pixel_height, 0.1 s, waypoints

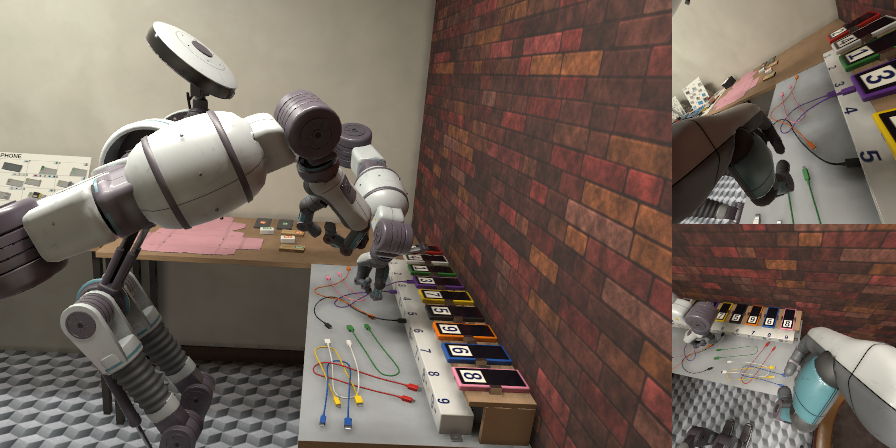R -5 291 878, -35 80 49, 90 42 -5, 9, tips 24 37 133, 26 80 135, 8 54 93. L 134 603 1351, -2 100 3, 41 3 -91, 3, tips 24 -41 133, 27 -75 135, 9 -54 93. Base. Camera 707, 2 28 96, 100 -6 0

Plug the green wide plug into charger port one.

R323240417499499500501t500500500i500500500m500500500 L361302092501419498501t500500500i500499500m500501500 B500500500
